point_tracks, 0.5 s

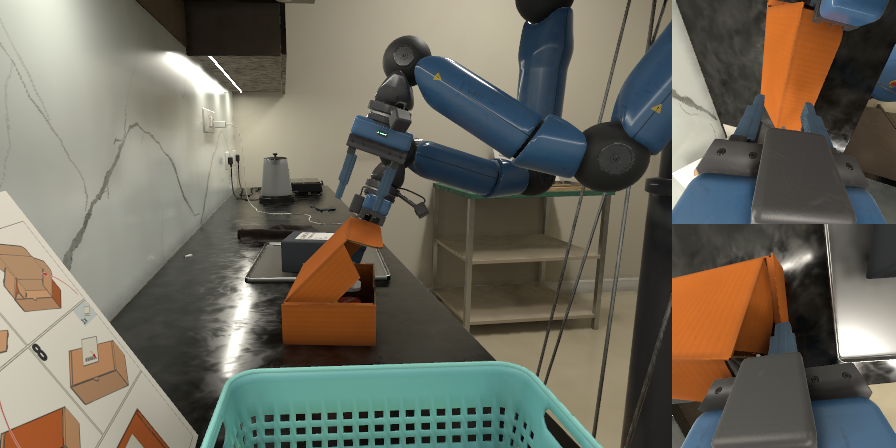R 38 63 902, -38 93 3, 1 -3 100, 0. L 38 -44 746, -32 93 19, 94 33 0, 54. Base. Camera 1167, -1 -98 -18
0: (376.9, 198.4, 0.899)
1: (354.1, 255.1, 0.892)
2: (353.8, 254.1, 0.912)
10: (383.3, 125.3, 0.723)
11: (379.5, 203.7, 0.746)
12: (336.9, 188.9, 0.746)
base: (0.000, 0.000, 0.000)

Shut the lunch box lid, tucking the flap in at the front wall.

0: (376.4, 201.4, 0.899)
1: (354.0, 258.3, 0.893)
2: (353.7, 257.1, 0.913)
10: (385.1, 153.7, 0.728)
11: (380.6, 230.6, 0.752)
12: (338.5, 215.5, 0.752)
